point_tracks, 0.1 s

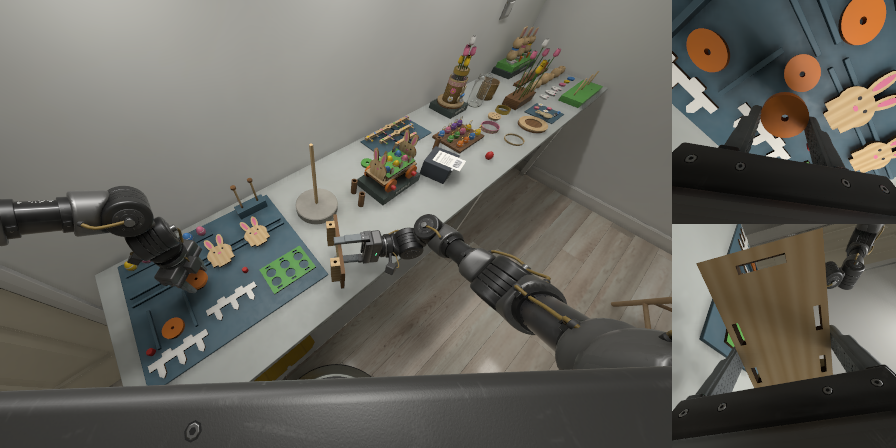R 6 77 725, -99 9 -7, 0 -58 -81, 99. L -390 153 701, 0 59 81, 15 -80 58, 55. Base. Camera 750, 0 -59 -81
0: (377.9, 245.6, 0.733)
1: (337.1, 259.3, 0.773)
2: (337.3, 238.8, 0.676)
10: (173.7, 257.1, 0.604)
11: (202.0, 265.5, 0.723)
12: (189.3, 290.3, 0.679)
base: (0.000, 0.000, 0.000)

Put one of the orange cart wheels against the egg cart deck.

0: (377.9, 245.7, 0.732)
1: (337.0, 258.5, 0.768)
2: (337.3, 239.8, 0.679)
10: (197.3, 245.1, 0.598)
11: (221.2, 256.8, 0.715)
12: (212.0, 278.5, 0.676)
